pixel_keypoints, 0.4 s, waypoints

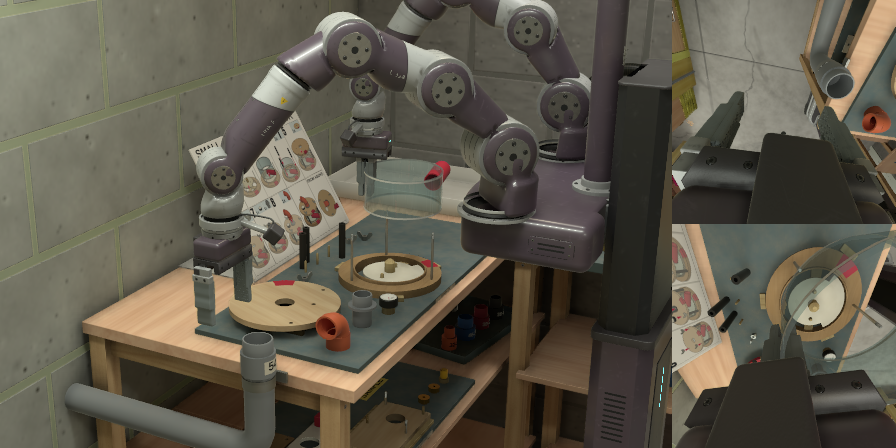R 63 -73 2231, 0 94 34, 96 10 -26, 6. L -177 130 1708, 0 94 34, 47 -30 83, 94. Base. Camera 876, 0 -94 -34

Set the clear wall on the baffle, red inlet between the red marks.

R520376498515458498524461497 L386514500 B500500500
